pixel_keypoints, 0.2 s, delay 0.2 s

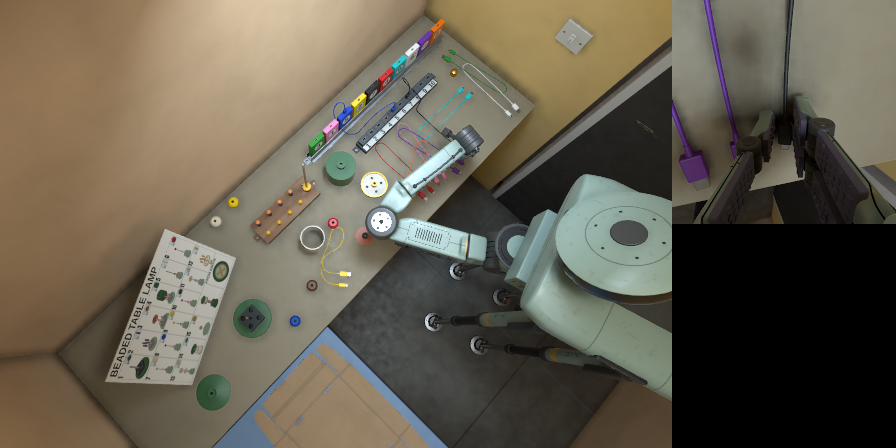R 447 -267 1525, 21 -6 98, 57 -80 -17, 16. Base. Camera 1440, 1 -23 -97

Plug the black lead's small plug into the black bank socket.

R631374501623390500627382503 B500500500
